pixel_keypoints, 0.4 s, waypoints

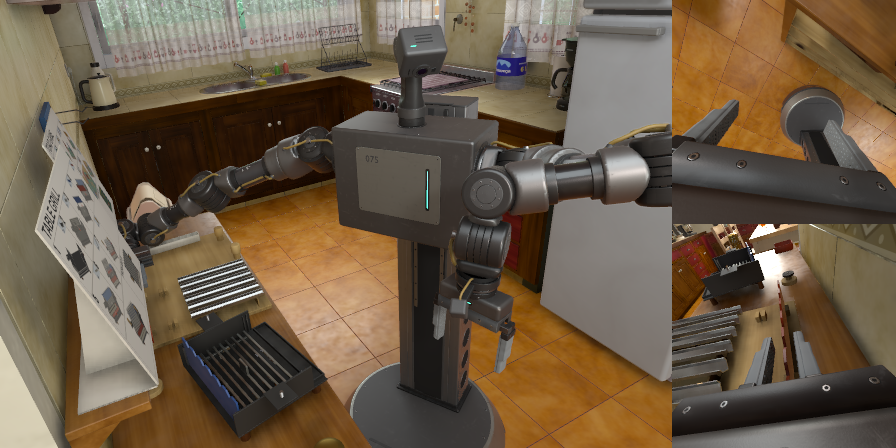R -553 170 1319, 45 66 -60, -89 27 -37, 26. L 230 213 820, 2 90 43, -69 -30 66, 110. Base. Camera 785, -8 -89 -45

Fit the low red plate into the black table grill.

R294546493312591499295599499 L638596500 B500500500
